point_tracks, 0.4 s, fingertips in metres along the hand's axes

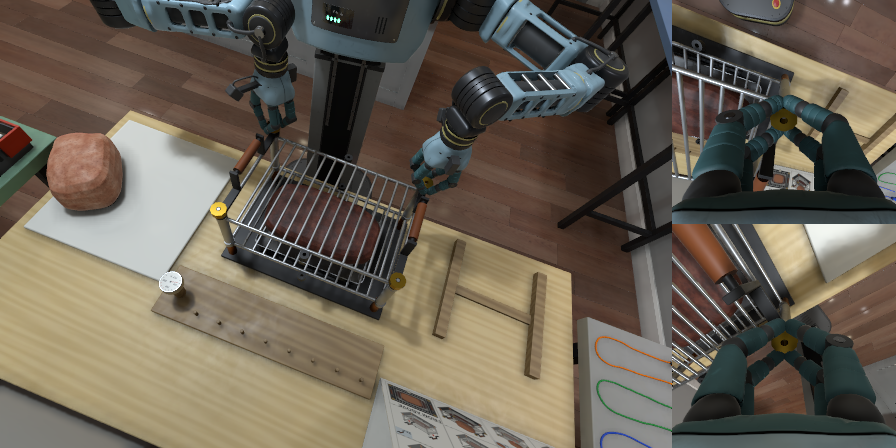R -134 -216 716, -13 49 86, -63 -71 31, 0, tips 19 -5 130, 19 8 130, -19 6 130, -19 -6 130. L 190 -87 696, -14 47 87, 99 8 11, 0, tips 19 6 130, 19 -7 130, -19 -7 130, -19 7 130. Base. Camera 744, 13 -48 -87
0: (270.8, 73.8, 0.612)
1: (275.3, 125.7, 0.712)
2: (270.0, 120.0, 0.719)
3 thumb: (0.019, -0.005, 0.130)
4 index: (0.019, 0.008, 0.130)
5 middle: (-0.019, 0.006, 0.130)
6 ring: (-0.019, -0.006, 0.130)
10: (450.9, 142.4, 0.592)
11: (430.2, 182.1, 0.697)
12: (421.0, 181.2, 0.695)
13 thumb: (0.019, 0.006, 0.130)
14 index: (0.019, -0.007, 0.130)
15 middle: (-0.019, -0.007, 0.130)
16 ring: (-0.019, 0.007, 0.130)
base: (0.000, 0.000, 0.000)

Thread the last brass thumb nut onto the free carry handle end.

0: (270.8, 75.9, 0.615)
1: (272.3, 127.4, 0.714)
2: (273.3, 120.6, 0.723)
3 thumb: (0.018, 0.002, 0.127)
4 index: (0.019, -0.002, 0.125)
5 middle: (-0.019, -0.003, 0.125)
6 ring: (-0.019, 0.004, 0.125)
10: (449.6, 143.0, 0.595)
11: (428.8, 185.3, 0.696)
12: (421.2, 179.5, 0.701)
13 thumb: (0.019, 0.000, 0.127)
14 index: (0.019, 0.003, 0.125)
15 middle: (-0.019, 0.003, 0.125)
16 ring: (-0.019, -0.004, 0.125)
